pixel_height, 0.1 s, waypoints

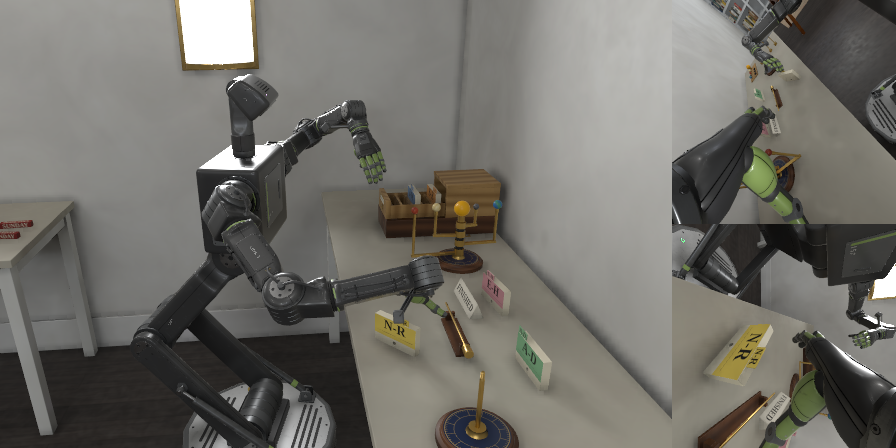R 188 680 1167, 46 77 44, -69 0 72, 96, tips 15 -36 107, 21 130 107, 4 130 108, -13 131 104, -31 125 83. L 95 517 1693, 21 98 6, -15 -3 99, 96, tips 15 37 107, 21 -130 106, 4 -130 108, -13 -131 104, -30 -124 84. Base. Camera 803, -1 37 93, 100 1 0

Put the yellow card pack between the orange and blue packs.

R417304120500500500500t500500500i500499500m500500500r500500501l500500500 L368176284501499500500t500500500i500500500m500501500r500501499l500500499
